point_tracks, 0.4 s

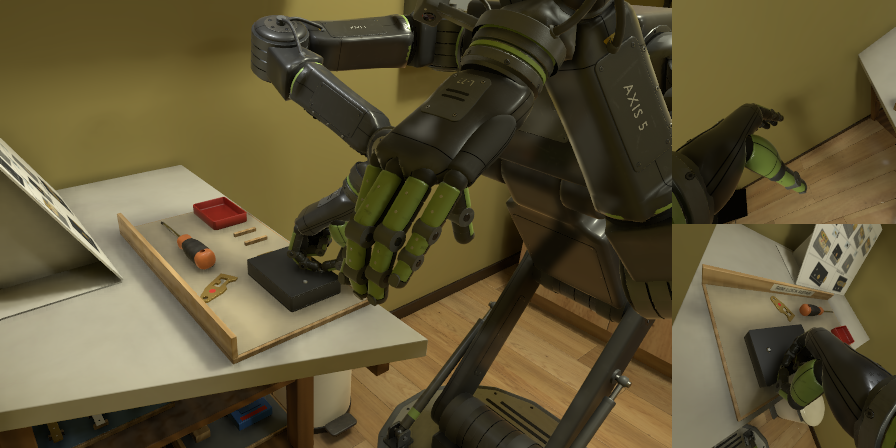R -24 73 836, -1 89 45, -98 -9 16, 0, tips 18 37 106, 19 56 108, 6 44 69, -10 41 62, -21 40 56. L 60 20 424, -2 90 45, 80 -25 55, 96, tips 15 12 123, 21 -106 124, 4 -106 125, -13 -107 122, -28 -104 102. Base. Camera 470, 2 -90 -44
0: (318.9, 199.4, 0.782)
1: (325.6, 271.4, 0.834)
2: (312.9, 270.1, 0.837)
3: (0.018, 0.037, 0.106)
4: (0.019, 0.056, 0.108)
5: (0.006, 0.044, 0.069)
6: (-0.010, 0.041, 0.062)
7: (-0.021, 0.040, 0.056)
10: (426.8, 95.1, 0.370)
11: (462.2, 229.8, 0.455)
12: (354.2, 272.0, 0.392)
13: (0.015, 0.012, 0.123)
14: (0.021, -0.106, 0.124)
15: (0.004, -0.106, 0.125)
16: (-0.013, -0.107, 0.122)
17: (-0.028, -0.104, 0.102)
base: (0.000, 0.000, 0.000)

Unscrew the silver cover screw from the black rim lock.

0: (318.0, 200.4, 0.781)
1: (323.9, 270.5, 0.839)
2: (311.7, 272.9, 0.832)
3: (0.018, 0.041, 0.104)
4: (0.020, 0.050, 0.105)
5: (0.006, 0.044, 0.068)
6: (-0.010, 0.042, 0.060)
7: (-0.021, 0.041, 0.054)
10: (426.6, 95.1, 0.370)
11: (462.2, 229.9, 0.455)
12: (354.2, 272.1, 0.392)
